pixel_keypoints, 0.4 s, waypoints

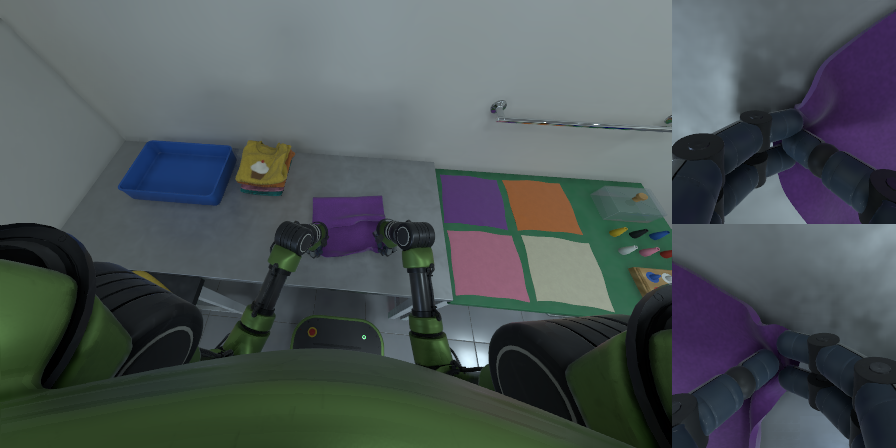R 164 83 822, 0 47 88, 55 74 -39, 0, tips 0 -12 145, 12 5 146, -12 3 146. L -64 92 818, 0 47 88, 63 -69 36, 0, tips 0 8 143, 12 2 145, -12 1 144. Base. Head 5 62. Camera 784, 0 -47 -88

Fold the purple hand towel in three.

R553502481544522483548528483t500517492i500488494m500489495 L477506476483525482477534477t500490496i500507496m500507496 B500500500
